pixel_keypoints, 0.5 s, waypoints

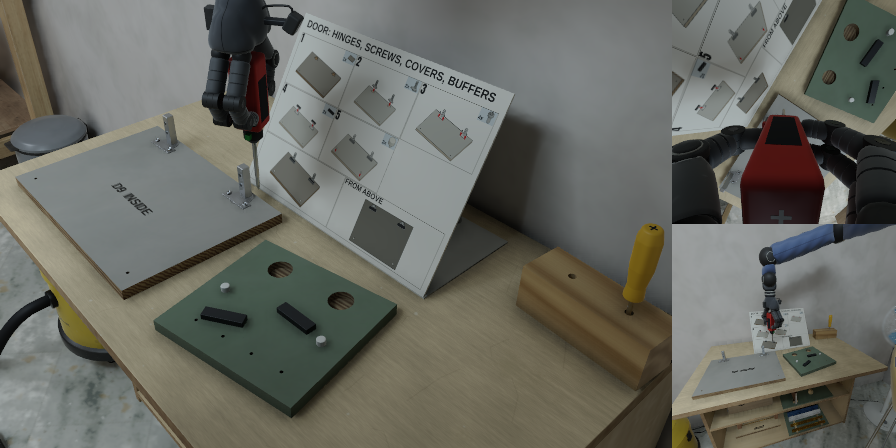R -123 -159 1004, 2 80 60, -33 58 -75, 36, tips 0 -31 158, 15 27 160, -15 28 160. Base. Camera 662, -1 -81 -59

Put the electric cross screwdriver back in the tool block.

R451226454469343446444357468t500516492i500487494m500487495 B500500500
